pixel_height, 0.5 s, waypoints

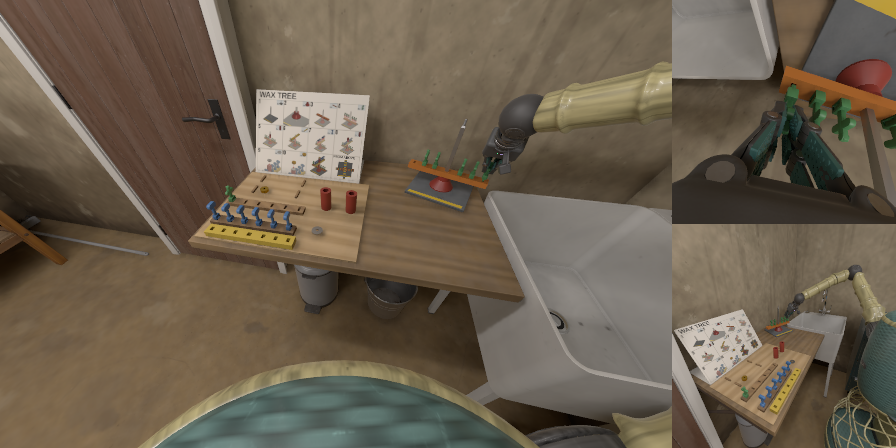R 482 345 631, 34 77 54, -84 0 54, 7. Base. Camera 477, 0 69 72, 100 0 0

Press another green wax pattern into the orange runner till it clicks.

R488169114500500500493 B500500500
